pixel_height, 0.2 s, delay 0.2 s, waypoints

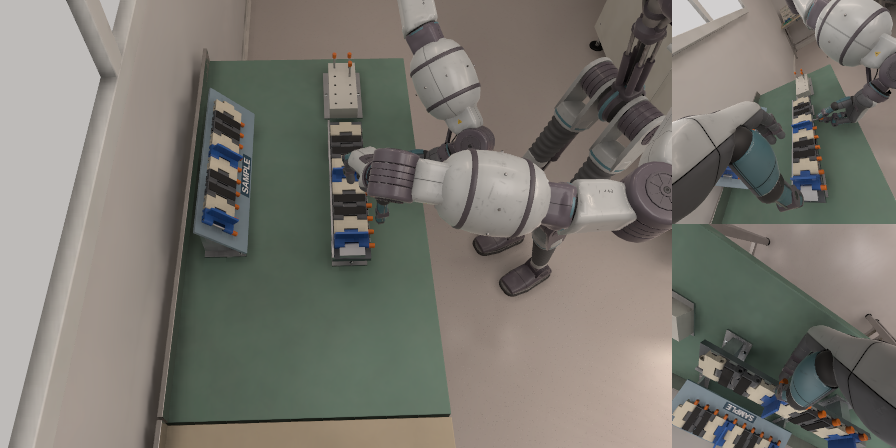R 127 1203 913, -100 4 -1, 4 100 0, 0, tips 22 45 153, 24 72 154, 9 56 79. L 80 1013 700, 0 100 0, 39 0 -92, 94, tips 21 0 153, 30 -115 155, 6 -115 155. Base. Camera 1282, 1 85 53, 100 -1 0

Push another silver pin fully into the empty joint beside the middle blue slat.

R372168079500500500500t500499500i500501500m500500500 L368194269500499500501t500500500i501499500m500499500 B500500500
